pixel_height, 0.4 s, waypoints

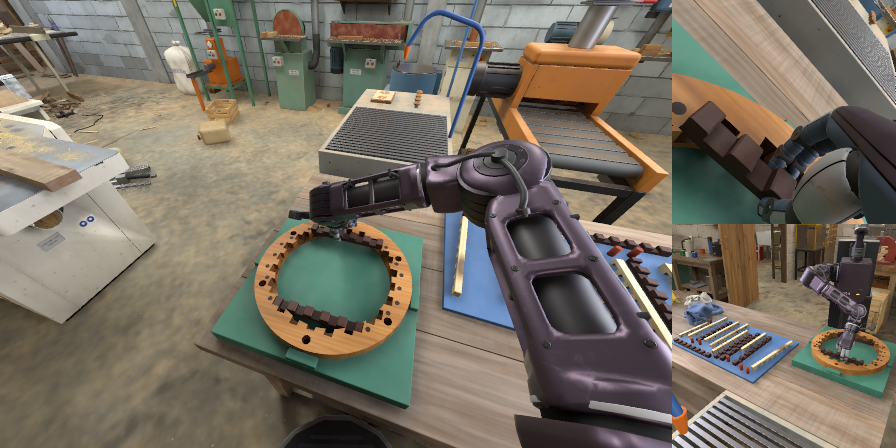R 10 458 428, 6 100 -2, 30 0 95, 16, tips 13 25 104, 20 54 105, 6 53 105, -8 35 47, -18 35 43. Base. Camera 530, 0 70 71, 100 0 0

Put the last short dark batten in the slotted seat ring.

R339234068500500500498t500500500i500500500m500500500r500501500l501499501 B500500500
